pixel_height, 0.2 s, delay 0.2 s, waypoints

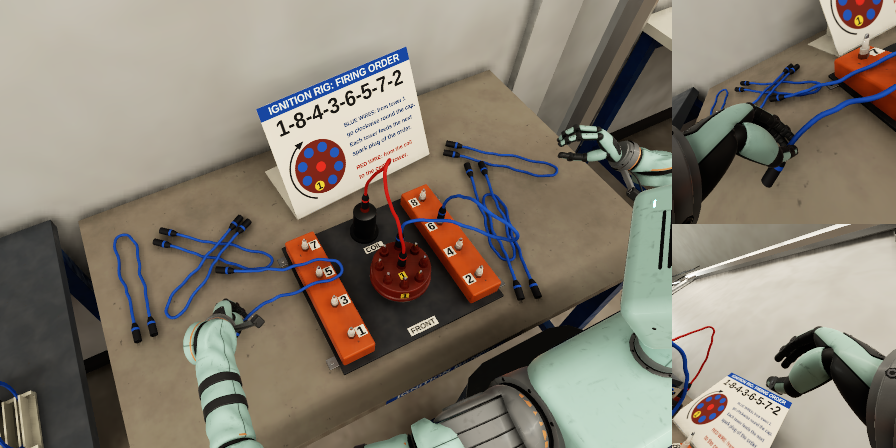R 454 784 717, -95 30 10, -28 -94 20, 22, tips 12 22 104, 20 57 105, 5 57 105. L -227 992 429, 34 93 14, 55 -8 -83, 3, tips 13 -33 103, 20 -49 105, 6 -47 104. Base. Camera 1052, -2 83 56, 100 3 0

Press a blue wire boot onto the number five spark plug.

R563147268499500500501t500500500i500500500m500501500 L257320073514495469497t501485494i498508497m499507497 B500500500
